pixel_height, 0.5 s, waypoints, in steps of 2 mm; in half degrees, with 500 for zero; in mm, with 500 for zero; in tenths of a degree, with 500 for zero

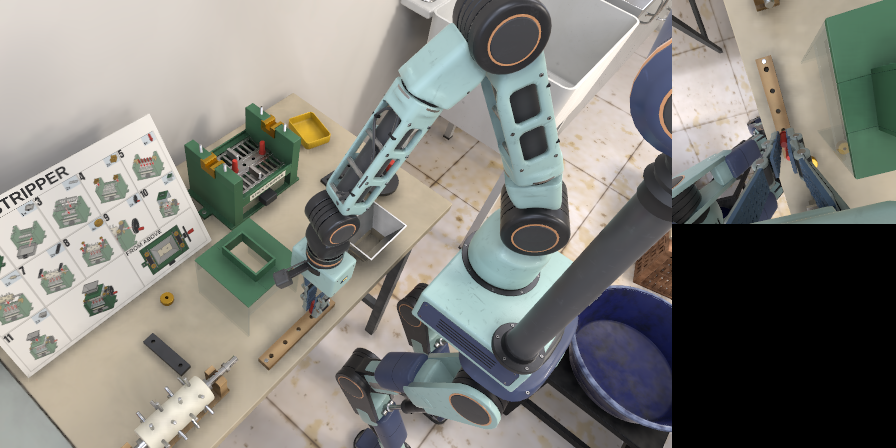R 80 926 494, 0 100 0, -76 0 65, 11. Base. Camera 1749, 11 80 60, 99 -13 0

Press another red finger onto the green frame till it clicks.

R308258462500501499490 B500500500
